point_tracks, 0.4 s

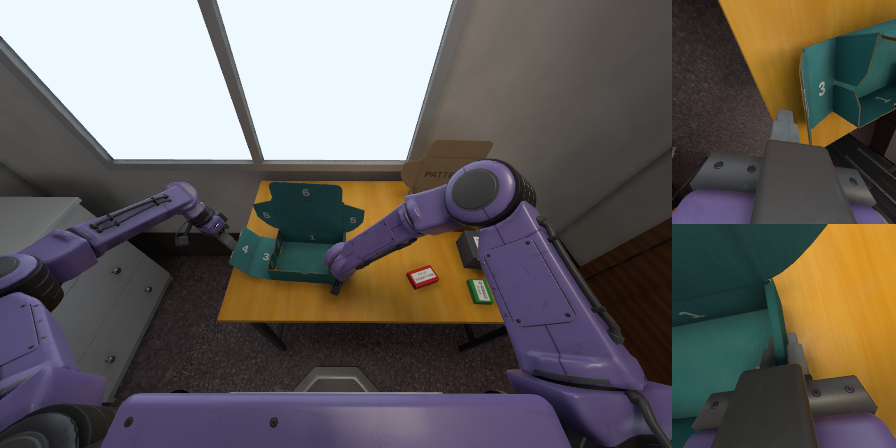R 26 112 764, 5 9 99, 100 6 -5, 14. L -344 69 744, 37 66 66, 81 12 -57, 0. Base. Head 0 52. Camera 1456, 0 -62 -79
0: (342.0, 258.0, 0.644)
1: (337.6, 255.4, 0.764)
2: (347.4, 256.1, 0.763)
10: (204.4, 219.7, 0.666)
11: (233.1, 244.4, 0.739)
12: (229.8, 243.4, 0.750)
base: (0.000, 0.000, 0.000)
head: (0.002, 0.906)

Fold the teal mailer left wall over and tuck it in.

0: (342.1, 258.8, 0.651)
1: (338.0, 256.0, 0.771)
2: (347.0, 256.6, 0.769)
10: (211.9, 230.6, 0.692)
11: (243.1, 249.4, 0.767)
12: (238.9, 250.5, 0.776)
